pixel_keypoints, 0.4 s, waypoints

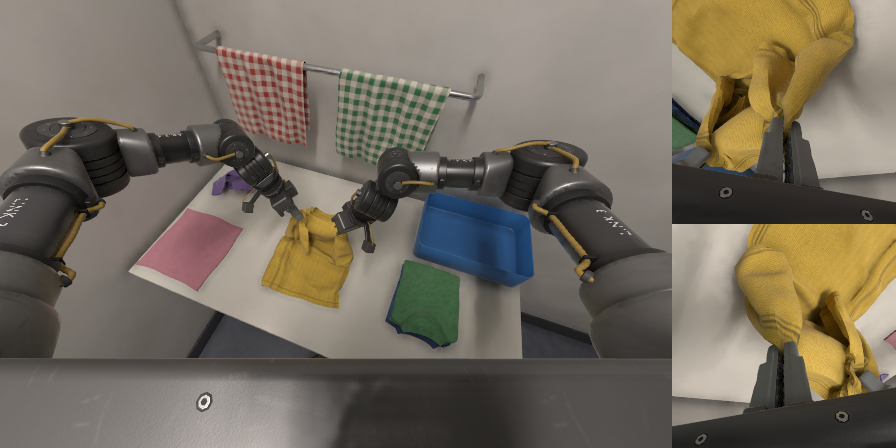R 20 15 719, -31 31 90, -87 29 -40, 3. L -114 -27 748, 40 53 74, -34 -66 66, 4. Base. Head 0 56. Camera 760, 0 -56 -83

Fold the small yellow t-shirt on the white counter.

R524489577511504567508504574 L445454572467483563468487573 B500500500
